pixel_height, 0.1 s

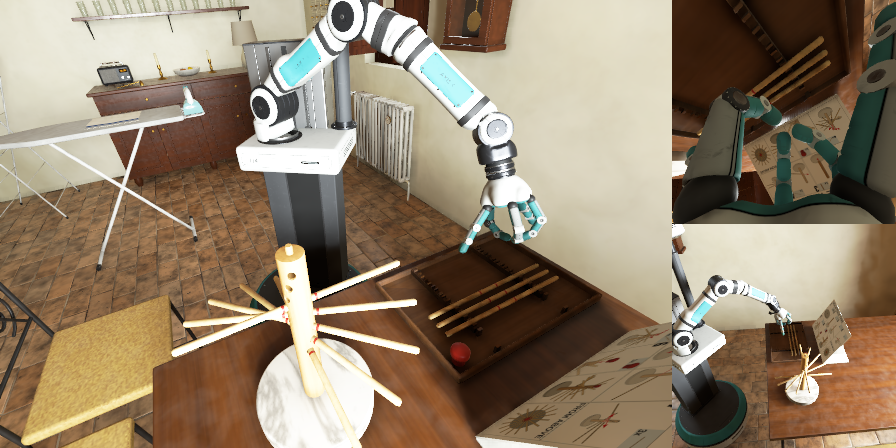R 374 461 593, 20 88 -42, 39 -47 -79, 19, tips 0 -18 132, 113 -37 129, 10 14 133, -10 14 132, -113 -37 129. Base. Camera 589, -4 55 84, 100 7 0

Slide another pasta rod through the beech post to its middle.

R521243099501499500501t500500500i500500499m500500500r500500500l500500500
